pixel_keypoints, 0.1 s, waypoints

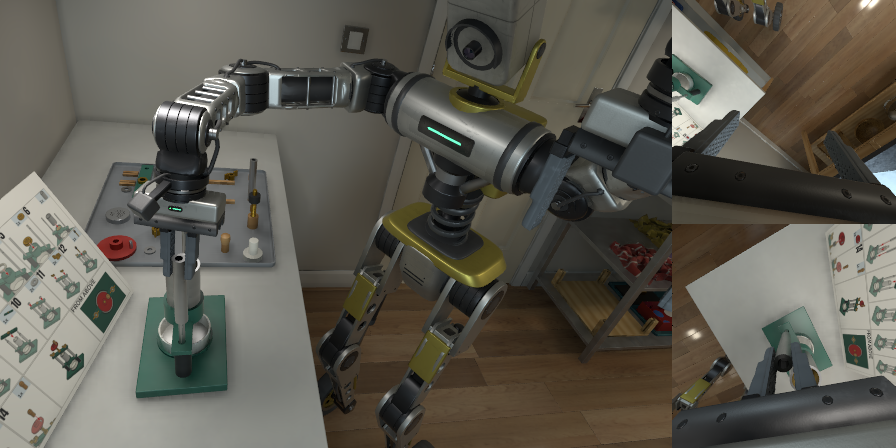R -229 64 668, -17 89 43, -99 -16 -6, 20. L 224 23 388, -17 80 57, 67 52 -53, 110. Base. Camera 739, 17 -80 -57

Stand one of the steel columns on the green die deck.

R347475524355586521334581523 L845341500 B499500500
